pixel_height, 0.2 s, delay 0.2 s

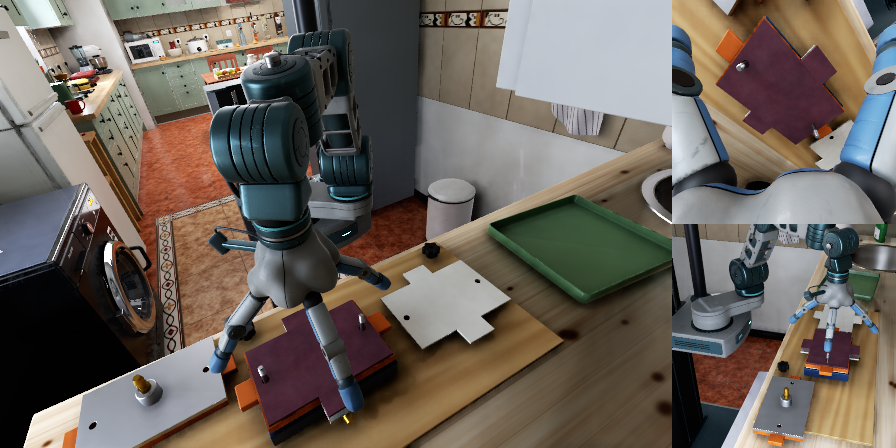R -78 362 277, 0 100 0, 89 0 46, 160, tips 0 -121 140, 122 0 139, 0 121 140, -122 0 139. Base. Camera 484, -7 58 82, 99 11 0

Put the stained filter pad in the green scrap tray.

R311333103t500505503i494500503m500493505r506500504 B500500500
